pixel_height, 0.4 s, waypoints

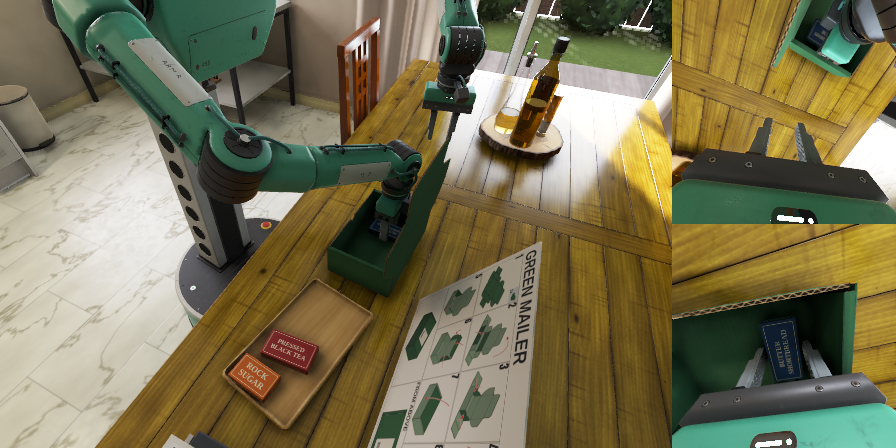R 144 664 655, 0 100 0, 49 0 87, 53. L 261 476 794, -1 100 -1, -97 0 22, 34. Base. Camera 688, 1 70 71, 100 -1 0

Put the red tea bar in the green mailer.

R388207104500500500505 L439134212 B500500500
